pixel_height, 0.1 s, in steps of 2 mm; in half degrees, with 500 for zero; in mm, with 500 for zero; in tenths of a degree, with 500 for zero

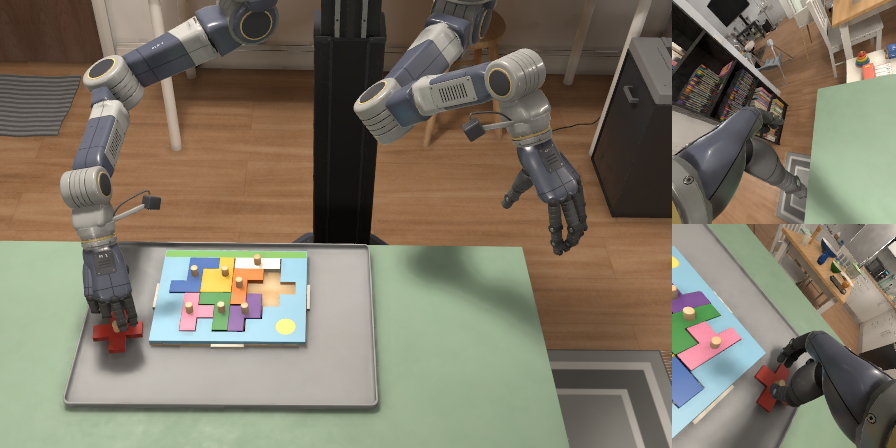R -350 1126 879, 0 100 0, 32 0 -95, 35, tips 15 22 125, 24 72 126, 6 71 126, -10 40 66, -22 39 60. L 333 871 866, 0 100 0, -58 0 82, 96, tips 15 12 123, 21 -106 124, 4 -106 125, -13 -107 122, -28 -104 102. Base. Camera 1990, 2 71 70, 100 -3 0

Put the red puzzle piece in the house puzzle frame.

R115314429500505500499t500499500i500500500m500500500r500500500l501500499 L533223560 B500500500
